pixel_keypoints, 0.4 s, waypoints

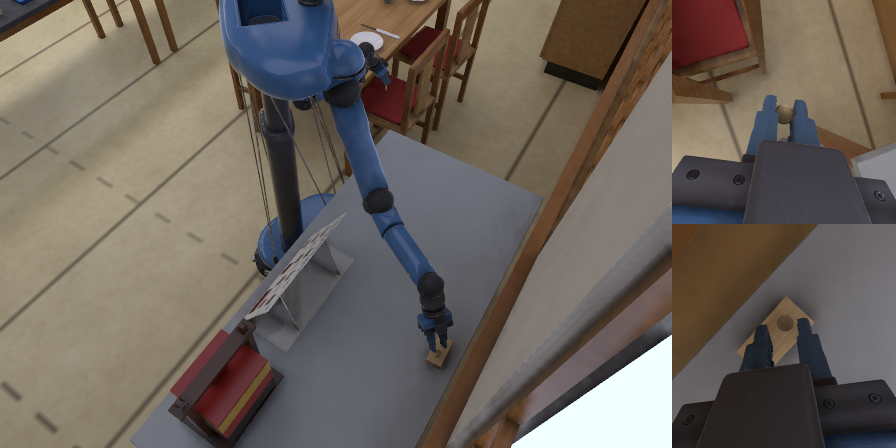R 316 375 1498, 19 88 44, -93 30 -21, 27. L 226 -648 2173, 47 28 84, 48 71 -51, 16. Base. Camera 1531, 0 -58 -82

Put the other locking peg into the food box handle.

R596644510 L538262500550286502548282498 B500500500
